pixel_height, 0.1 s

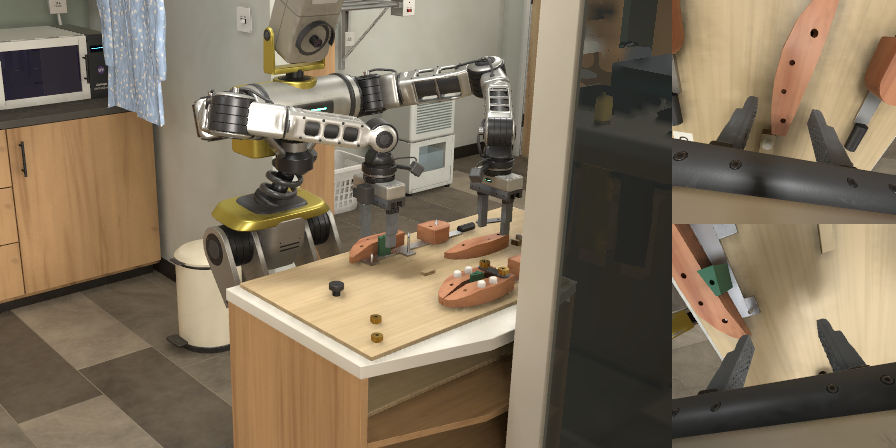R 89 623 1707, 0 100 0, 59 0 -81, 70. L 347 646 1839, 0 100 0, -60 0 80, 56. Base. Camera 712, 0 33 94, 100 -1 0

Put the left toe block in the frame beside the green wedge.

R360243089500502500500 L492224067500500500500 B500500500
